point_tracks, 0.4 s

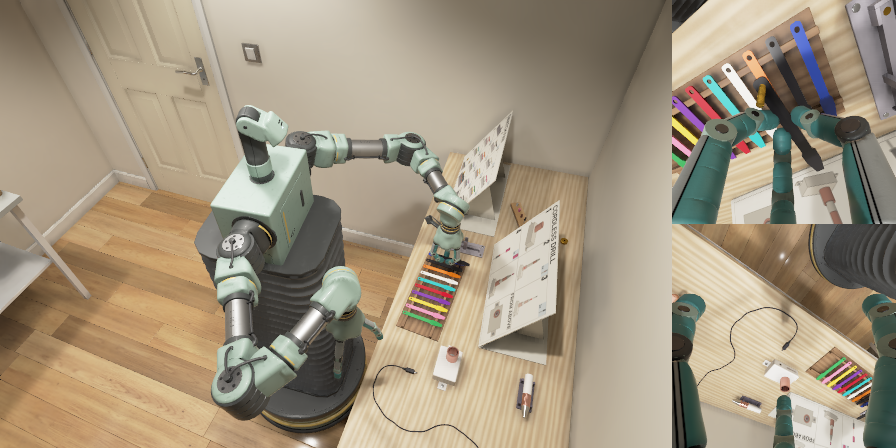R 29 296 1140, 7 68 73, 30 -71 63, 142, tips 0 -82 147, 71 41 147, -71 41 147. L 366 114 1533, 8 68 73, 40 -69 60, 12, tips 0 16 147, 10 -8 146, -11 -8 146. Base. Camera 2101, -8 -68 -73
0: (343.6, 316.5, 1.052)
1: (336.8, 372.1, 1.089)
2: (355.5, 314.7, 1.191)
3: (0.000, -0.082, 0.147)
4: (0.071, 0.041, 0.147)
5: (-0.071, 0.041, 0.147)
10: (448.1, 233.1, 1.446)
11: (445.7, 253.5, 1.543)
12: (443.2, 260.5, 1.524)
13: (0.000, 0.016, 0.147)
14: (0.010, -0.008, 0.146)
15: (-0.011, -0.008, 0.146)
base: (0.000, 0.000, 0.000)

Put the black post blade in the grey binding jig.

0: (343.6, 316.4, 1.053)
1: (336.8, 372.0, 1.089)
2: (355.5, 314.6, 1.192)
10: (459.6, 212.5, 1.505)
11: (456.0, 234.4, 1.599)
12: (454.7, 238.5, 1.587)
13: (0.000, 0.010, 0.145)
14: (0.006, -0.004, 0.143)
15: (-0.007, -0.005, 0.144)
